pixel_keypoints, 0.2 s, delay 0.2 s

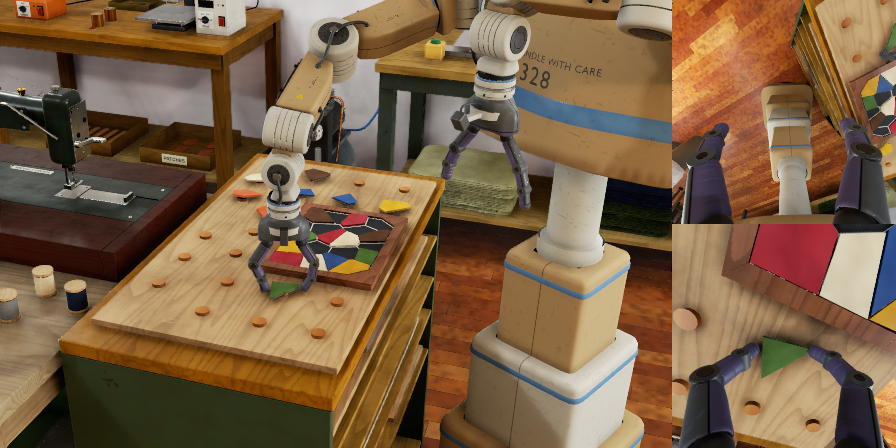R -95 111 1594, -1 89 46, 100 -2 6, 57, tips 0 -37 146, 0 37 146. L 232 -61 1337, -1 89 45, -71 -33 63, 126, tips 0 75 146, 0 -74 147. Base. Camera 853, 1 -89 -45

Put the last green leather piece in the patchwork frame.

R447503500433589501463588500t500509500i500494500 L654332500610420500686462500
